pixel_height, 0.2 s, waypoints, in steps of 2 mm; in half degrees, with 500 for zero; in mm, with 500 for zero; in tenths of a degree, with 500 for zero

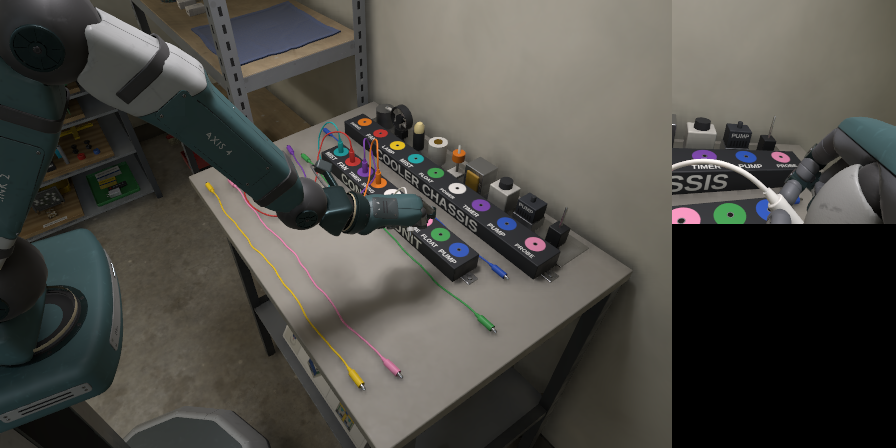R 89 575 591, 32 84 43, 95 -28 -15, 0, tips 18 35 106, 19 56 108, 6 45 62. Base. Camera 1537, -5 69 72, 100 8 0

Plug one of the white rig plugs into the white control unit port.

R407208482519504500499t501510495i502490493m500500500 B500500500
